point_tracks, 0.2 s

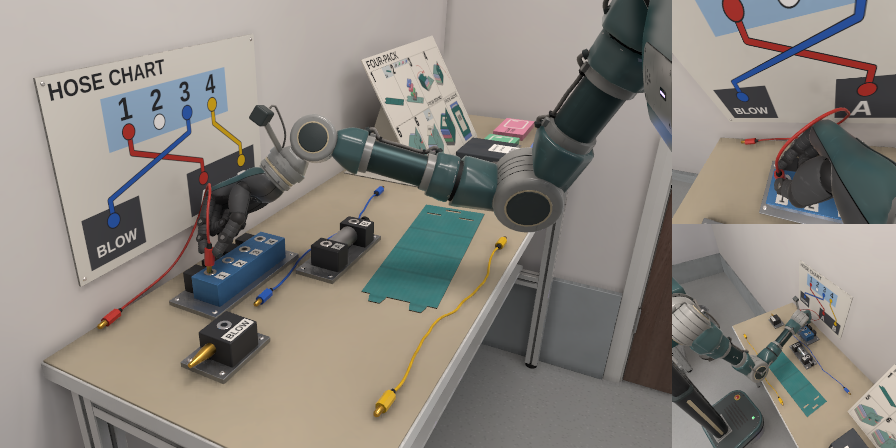R -186 31 870, -31 89 -32, -83 -9 55, 2, tips 9 34 124, 16 56 126, 7 45 62, -10 43 56, -22 42 50. Base. Camera 488, 0 -90 -43
0: (238.5, 173.6, 0.908)
1: (214.1, 245.1, 0.864)
2: (203.5, 243.5, 0.876)
3: (0.009, 0.034, 0.124)
4: (0.016, 0.056, 0.126)
5: (0.007, 0.045, 0.062)
6: (-0.010, 0.043, 0.056)
7: (-0.022, 0.042, 0.050)
base: (0.000, 0.000, 0.000)

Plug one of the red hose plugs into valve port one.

0: (233.8, 173.3, 0.913)
1: (213.6, 244.1, 0.863)
2: (204.3, 244.2, 0.875)
3: (0.011, 0.050, 0.119)
4: (0.019, 0.040, 0.120)
5: (0.007, 0.045, 0.063)
7: (-0.021, 0.041, 0.051)
